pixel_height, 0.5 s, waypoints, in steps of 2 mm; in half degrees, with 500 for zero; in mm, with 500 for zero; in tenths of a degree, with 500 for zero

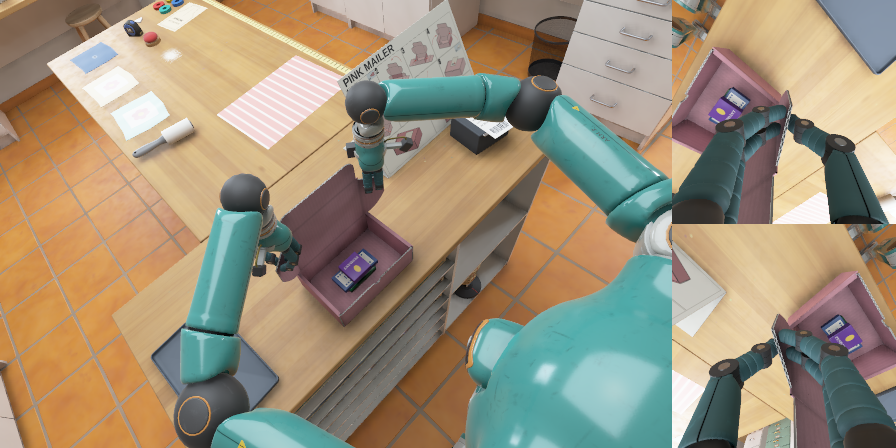R -38 673 555, -5 100 8, 5 8 -100, 0, tips 0 -11 145, 12 2 145, -12 8 146. L -235 673 373, -6 100 5, -99 -6 13, 0, tips 0 8 145, 12 -5 145, -12 -9 147. Base. Camera 1697, -15 82 55, 98 18 0

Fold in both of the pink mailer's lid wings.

R371186512498541503500t500514494i500493497m500489495 L287260512503459498501t500485493i500507496m500514494 B500500500
